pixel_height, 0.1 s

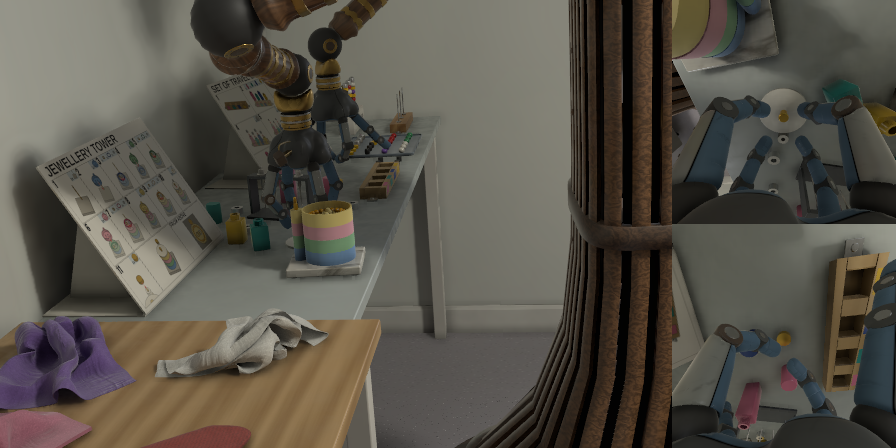R -46 505 2211, 0 100 0, 46 0 -89, 19, tips 0 -19 163, 144 0 159, 0 20 163, -146 0 157. L -107 510 1771, 0 100 0, -88 0 -48, 60, tips 0 40 179, 40 0 179, 0 -40 179, -40 0 179. Base. Camera 566, -3 29 96, 100 9 0

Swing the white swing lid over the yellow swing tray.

R335160061500500500501t500500500i502500498m500500500r500500501 L304215056500500500501t500500501i500500500m500500501r500500500 B500500500
